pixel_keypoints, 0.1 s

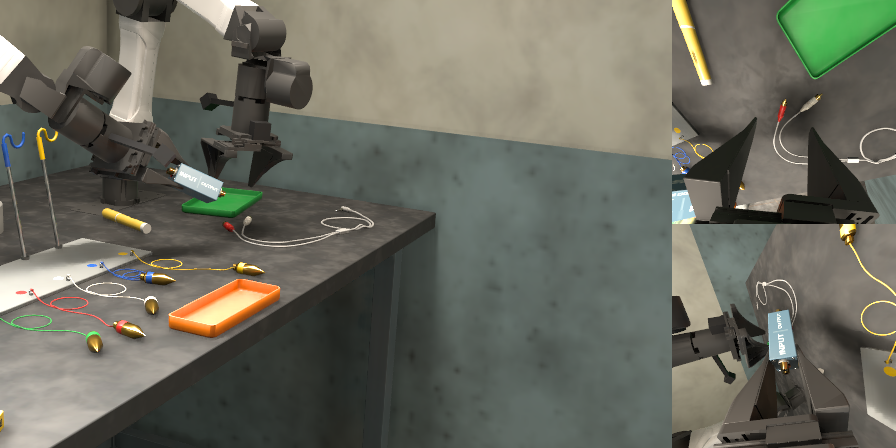R -228 -71 1381, 52 39 76, -32 92 -25, 30. L -172 -73 1561, -14 96 24, 86 0 51, 68. Camera 413, 6 -97 -25

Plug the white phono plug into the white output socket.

R288370500349408499339444501 L407325506427431505376430518
